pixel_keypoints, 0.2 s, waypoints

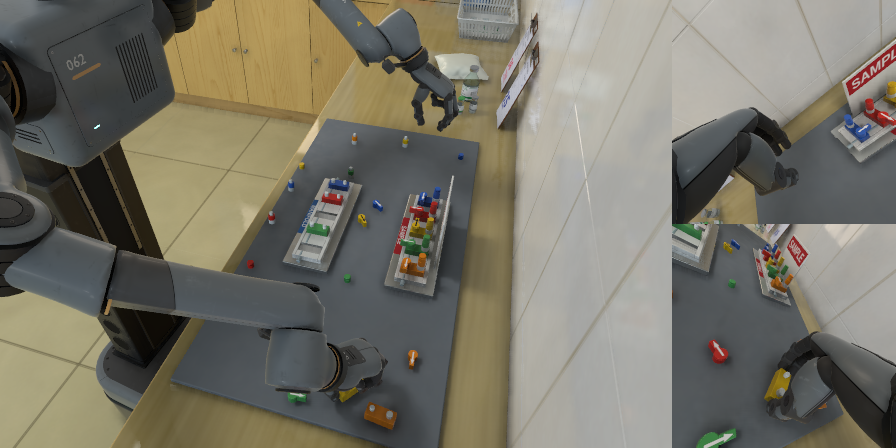R 25 263 770, 0 73 69, 81 -40 43, 46, tips 17 14 124, 26 76 125, 6 77 125, -13 40 66. L 226 -242 1095, 0 72 69, -95 -22 23, 30, tips 17 -24 123, 26 -70 125, 6 -70 125, -13 -40 67. Base. Camera 755, 0 -72 -69

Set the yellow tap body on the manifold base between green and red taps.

R514675500501747505525722496t501509499i500498499m500497499r500500498 L602275500582344501605349499t500500500i500500500m500500500r500500500 B500500500
